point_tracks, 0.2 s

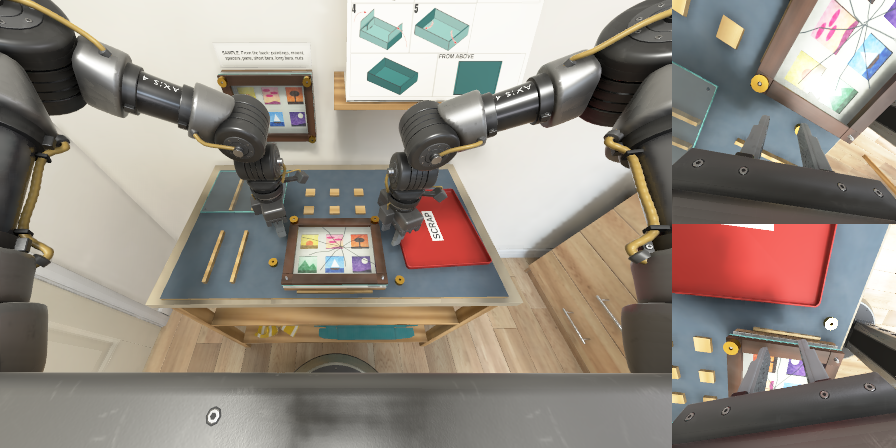R 145 26 590, 0 61 79, 38 73 -56, 40. L -152 5 606, 0 61 79, 33 75 -58, 40. Base. Head 0 53. Camera 597, 0 -61 -79
0: (400.5, 201.7, 0.495)
1: (384.2, 224.4, 0.607)
2: (396.1, 241.8, 0.573)
10: (268.4, 193.1, 0.511)
11: (281.0, 233.6, 0.588)
12: (277.0, 216.8, 0.623)
base: (0.000, 0.000, 0.000)
head: (0.001, 0.918)

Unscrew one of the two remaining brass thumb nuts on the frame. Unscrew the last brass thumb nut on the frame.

0: (393.1, 191.7, 0.515)
1: (383.9, 214.9, 0.629)
2: (384.3, 232.4, 0.592)
10: (274.6, 186.4, 0.524)
11: (280.5, 227.2, 0.601)
12: (286.9, 210.4, 0.638)
